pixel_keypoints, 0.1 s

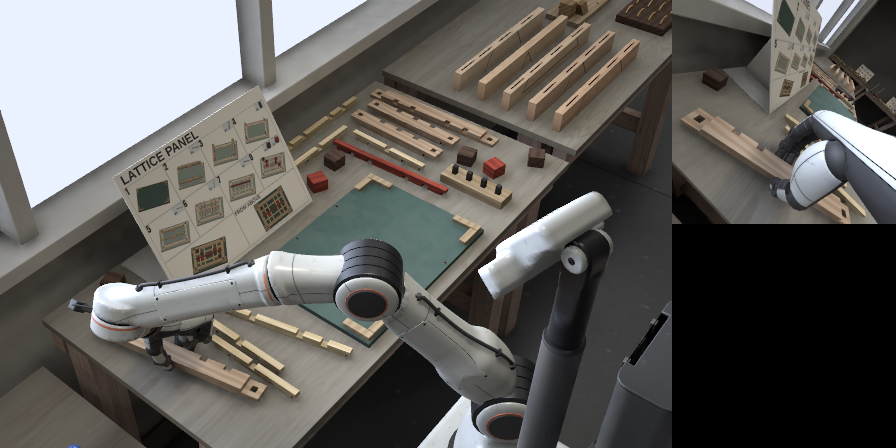R -306 246 1669, 0 74 67, 45 -60 66, 31, tips 22 39 176, 34 92 178, 9 92 178, -14 58 81, -31 59 74. Base. Camera 1318, 0 -74 -67

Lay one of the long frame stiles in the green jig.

R334606489337681492348661487t501514496i499493498m500493498r499502498l500501498 B500500500
